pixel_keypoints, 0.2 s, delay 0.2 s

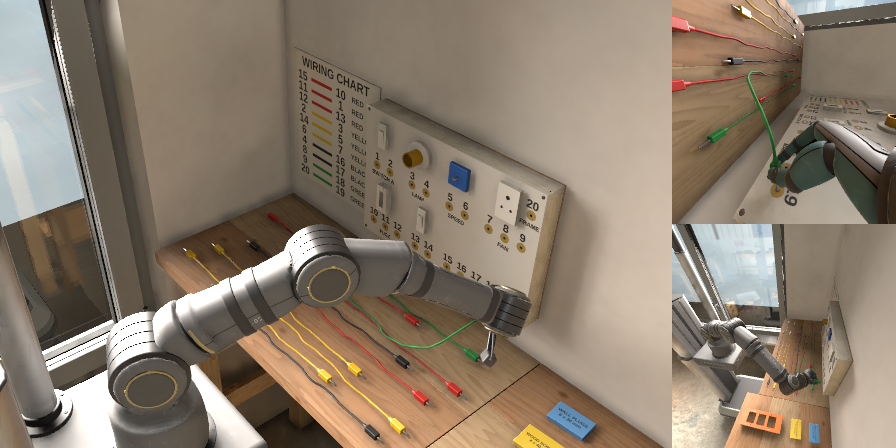R 273 157 1299, 52 32 79, -67 -42 61, 1, tips 14 30 104, 13 49 105, 5 38 53. Base. Camera 993, 0 -82 -57

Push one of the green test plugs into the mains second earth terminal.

R624606500653633501647626498t498511496i502487495m500500500 B500500500
